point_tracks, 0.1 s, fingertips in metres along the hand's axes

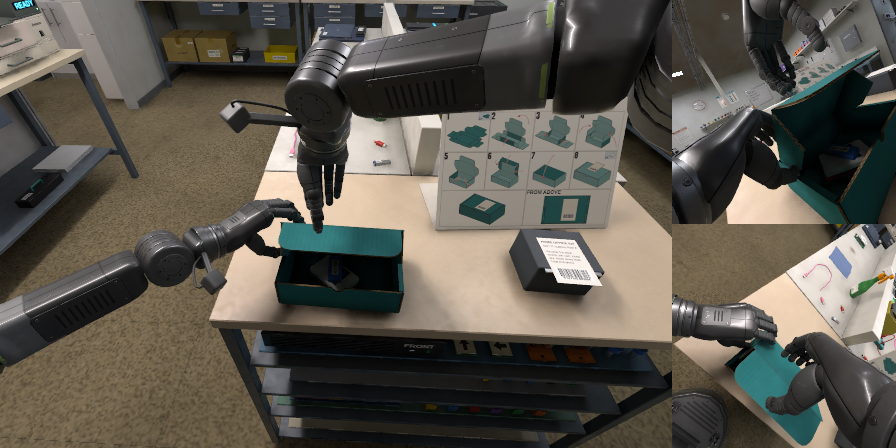R -33 -19 529, 4 89 46, -14 -45 88, 68, tips 15 5 124, 21 88 126, 4 88 125, -13 89 122, -27 87 110. L -90 24 635, 56 30 77, -48 88 1, 48, tips 15 -16 124, 21 -79 125, 4 -78 125, -12 -79 122, -27 -81 109. Base. Head 3 42. Camera 551, 0 -73 -68
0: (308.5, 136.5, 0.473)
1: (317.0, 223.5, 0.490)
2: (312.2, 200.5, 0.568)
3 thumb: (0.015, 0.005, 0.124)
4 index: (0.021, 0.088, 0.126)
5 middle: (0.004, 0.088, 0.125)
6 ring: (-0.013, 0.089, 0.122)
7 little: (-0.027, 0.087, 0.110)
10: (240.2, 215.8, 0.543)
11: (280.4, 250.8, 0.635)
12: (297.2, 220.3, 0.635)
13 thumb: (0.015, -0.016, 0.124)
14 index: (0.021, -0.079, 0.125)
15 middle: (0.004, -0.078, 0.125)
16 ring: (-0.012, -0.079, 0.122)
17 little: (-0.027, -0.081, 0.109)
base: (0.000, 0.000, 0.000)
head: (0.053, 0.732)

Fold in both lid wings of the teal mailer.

0: (310.7, 136.3, 0.473)
1: (318.8, 223.3, 0.490)
2: (313.8, 200.1, 0.567)
7 little: (-0.027, 0.090, 0.109)
10: (241.2, 217.2, 0.545)
11: (282.5, 248.8, 0.638)
12: (295.7, 225.2, 0.638)
13 thumb: (0.014, -0.016, 0.124)
14 index: (0.020, -0.069, 0.124)
15 middle: (0.004, -0.079, 0.125)
17 little: (-0.027, -0.080, 0.109)
